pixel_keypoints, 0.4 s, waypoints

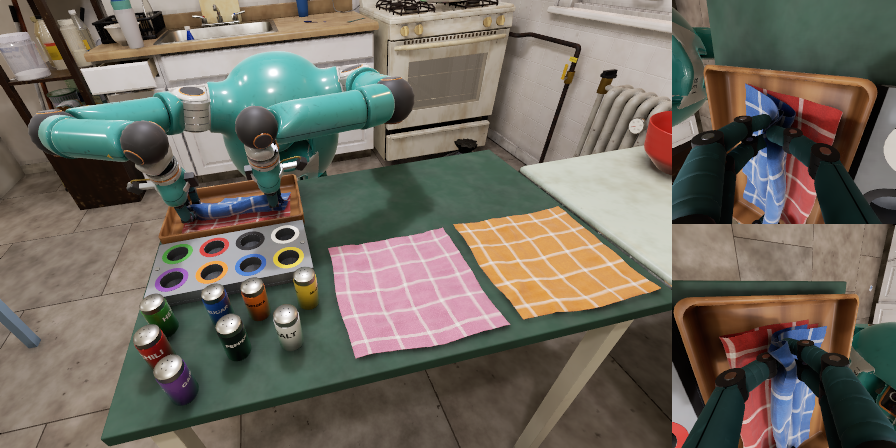R -328 -27 790, -3 47 88, -22 -87 45, 0, tips 0 -6 146, 12 5 147, -12 5 147. L -144 -52 801, -3 48 88, 22 86 -46, 0, tips 0 -10 140, 12 -22 145, -12 -18 147. Base. Camera 480, -6 -79 -61

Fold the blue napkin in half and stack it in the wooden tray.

R335435496356487495355476495t500531479i500474485m500474485 L430416498438470497437459498t500485487i500512496m500525489 B500500500
